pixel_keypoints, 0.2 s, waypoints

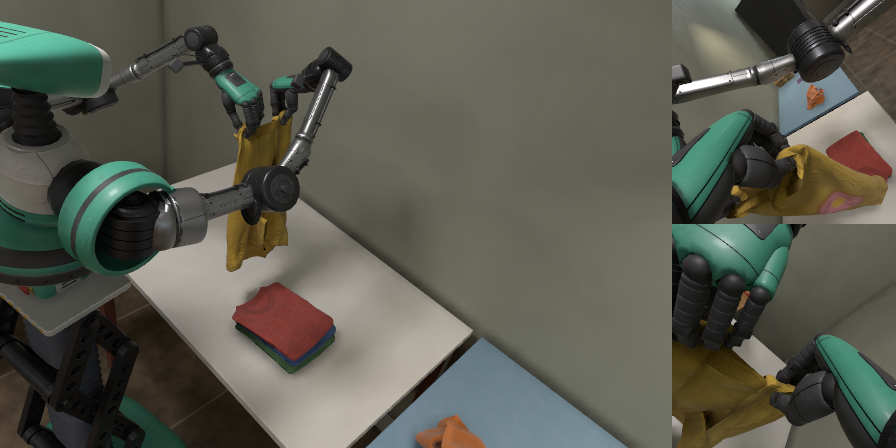R -144 -267 1338, -26 72 64, -78 -55 30, 3, tips 15 30 124, 21 47 125, 4 48 126, -13 48 121, -28 49 109. L -216 -217 1247, 2 80 60, -83 -32 45, 0, tips 18 -45 123, 20 -62 124, 5 -53 128, -13 -51 122, -27 -53 110. Base. Camera 1197, 18 -77 -61

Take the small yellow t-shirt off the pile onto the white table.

R452276499444342500440337499t506541480i497479488m502487493r500500500l500500500 L400287499t503465478i500517493m500518490r500500500l500500500 B508552505
